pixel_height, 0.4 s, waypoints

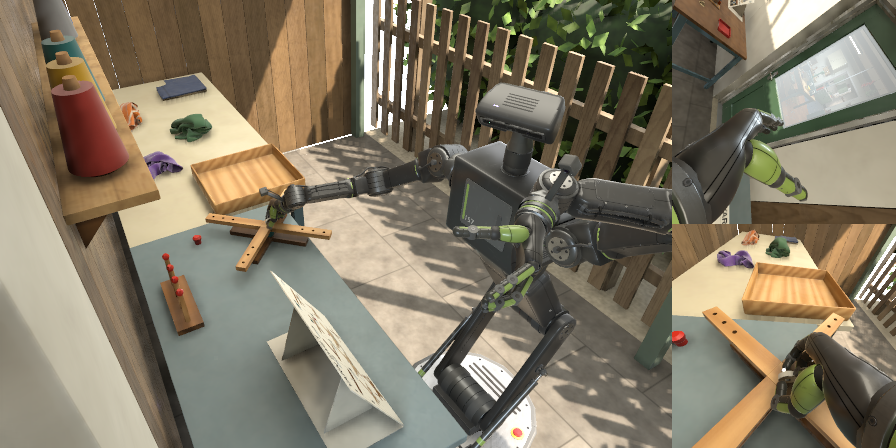R -279 1082 1437, -47 88 -9, -16 2 99, 10, tips 17 25 106, 18 58 107, 7 44 68, -10 41 61, -22 40 55. L 198 502 556, -97 2 -26, -25 -32 91, 96, tips 15 12 123, 21 -106 124, 4 -106 125, -13 -107 122, -28 -104 102. Base. Camera 1151, -2 60 80, 100 2 0

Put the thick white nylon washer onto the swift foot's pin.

R266222069500500500495t501505501i500500501m500500506r500499505l500499504 L475263648500500500500 B500500500
